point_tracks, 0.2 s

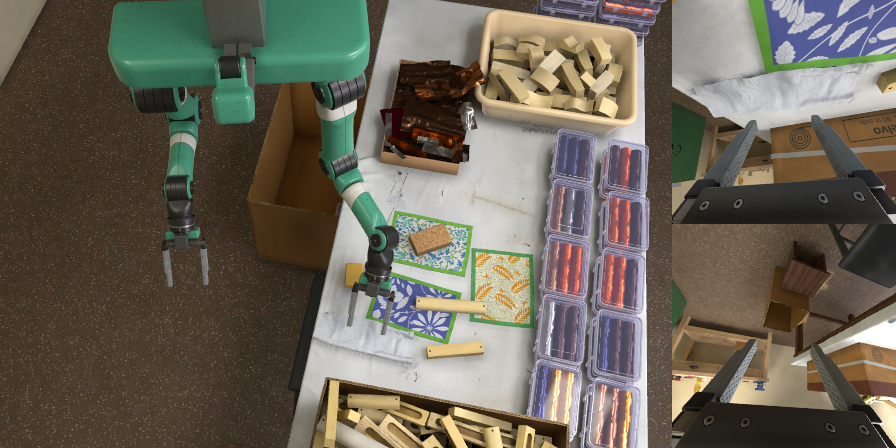R -380 146 1843, 4 96 28, 100 -5 3, 80. L 81 267 1885, -16 94 29, 96 22 -18, 80. Base. Camera 1845, 0 -48 -88
0: (182.3, 235.1, 1.810)
1: (167.3, 280.7, 1.842)
2: (206.3, 278.8, 1.845)
10: (374.2, 282.7, 1.851)
11: (384.5, 329.5, 1.876)
12: (347.8, 320.1, 1.894)
base: (0.000, 0.000, 0.000)

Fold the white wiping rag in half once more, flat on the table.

0: (182.3, 235.1, 1.810)
1: (167.4, 280.8, 1.842)
2: (206.4, 278.8, 1.845)
10: (387.4, 286.7, 1.851)
11: (392.0, 331.5, 1.879)
12: (369.5, 326.9, 1.889)
